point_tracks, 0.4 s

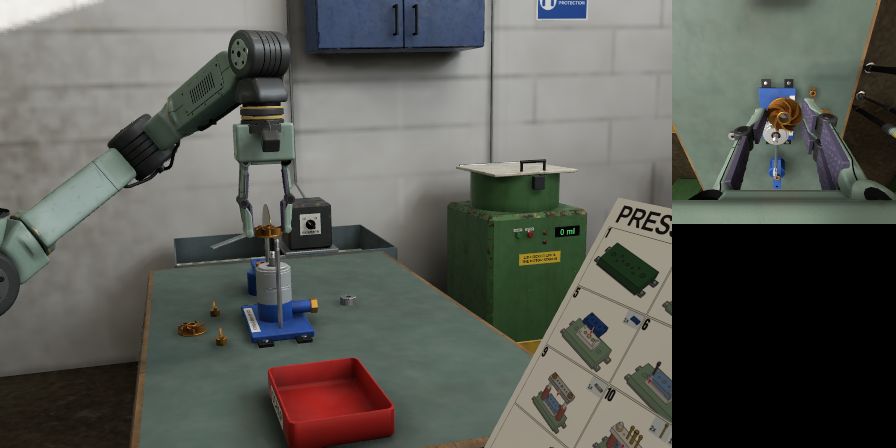R -104 -3 1024, 3 98 19, -97 7 -23, 44. Base. Camera 370, -3 -98 -18
0: (262.4, 141.0, 1.002)
1: (287.1, 219.4, 1.031)
2: (244.9, 222.3, 1.017)
base: (0.000, 0.000, 0.000)

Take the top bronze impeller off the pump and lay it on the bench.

0: (261.4, 187.0, 0.953)
1: (284.4, 268.2, 0.981)
2: (246.5, 271.5, 0.969)
